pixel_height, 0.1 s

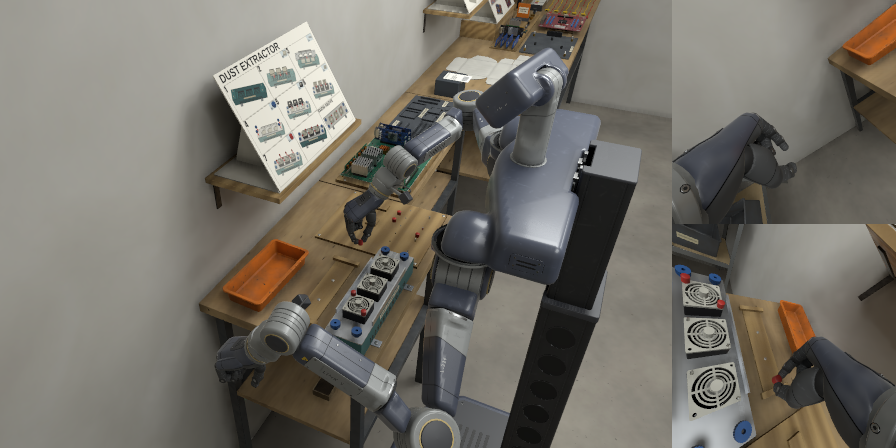R 56 949 1214, 0 100 1, -95 1 -32, 0, tips 15 36 124, 16 58 125, 7 45 63, -10 43 56, -22 42 51. L -184 910 723, 0 100 -1, 89 -1 -45, 11, tips 15 -29 125, 15 -65 126, 7 -44 74, -10 -40 66, -21 -39 60. Base. Camera 1064, -1 59 80, 100 1 0

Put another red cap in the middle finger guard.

R363248119500500500499t500508497i501493498m500500500r500500500l500500500 L246377153500500500499t501500500i500500500m500500500r500500500l501500500 B500500500
